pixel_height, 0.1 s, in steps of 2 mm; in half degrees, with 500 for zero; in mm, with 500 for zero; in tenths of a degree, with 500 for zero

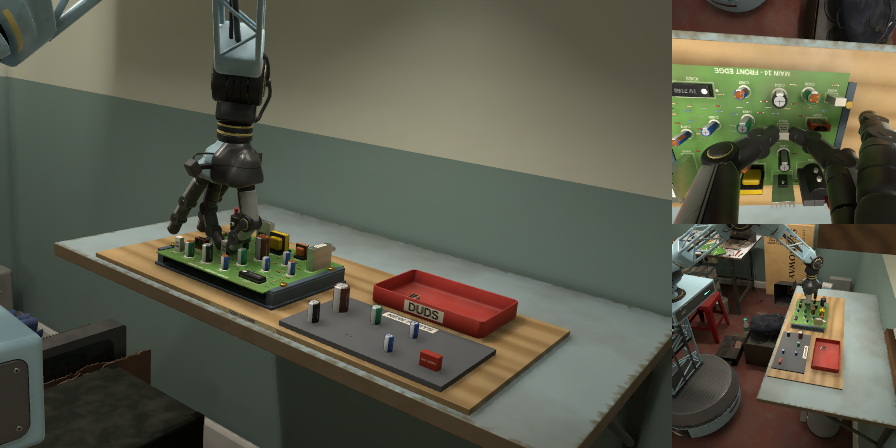R -165 347 1146, -4 100 2, -78 -5 62, 7, tips 0 -17 175, 30 104 172, 0 14 177, -30 95 176. Base. Camera 1213, 2 26 97, 100 -8 0

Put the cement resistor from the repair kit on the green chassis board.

R225238433500500500493t500521491i500499500m500467482r500499500 B500500500
